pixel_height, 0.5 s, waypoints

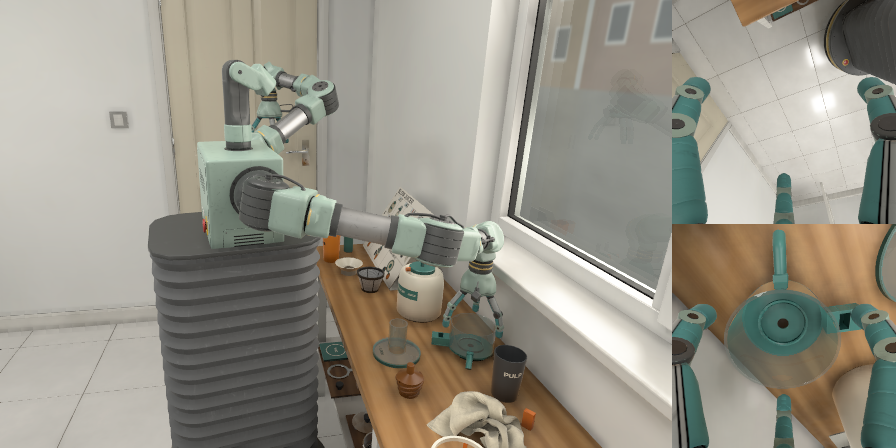R 383 643 1093, 0 100 0, -64 0 77, 138, tips 0 -77 147, 67 38 147, -67 38 147. L -240 273 1727, 0 100 0, 34 0 -94, 142, tips 0 82 147, 71 -41 147, -71 -41 147. Base. Camera 740, 1 32 95, 100 -2 0

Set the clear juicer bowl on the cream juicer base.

R472326077500500500463t500508500i485492501m515492500 L269141467500500500500 B500500500
